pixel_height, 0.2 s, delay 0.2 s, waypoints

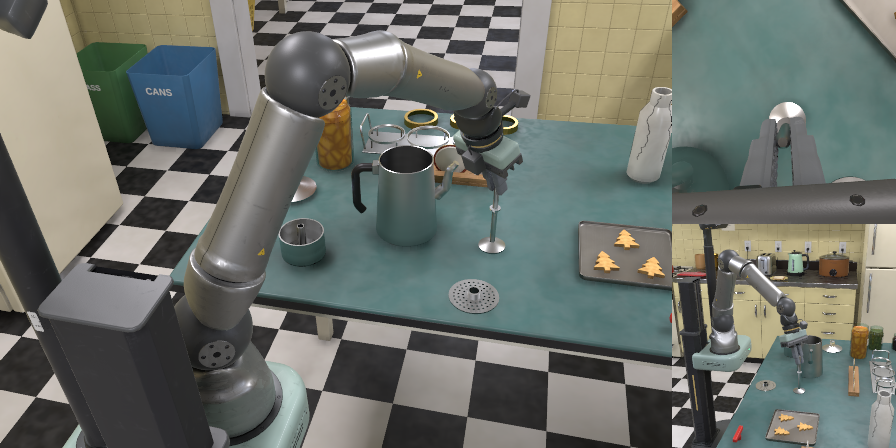R 247 677 1006, 29 93 22, 59 0 -81, 9. Camera 820, -4 59 80, 100 7 0

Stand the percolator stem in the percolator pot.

R497165182500500500491
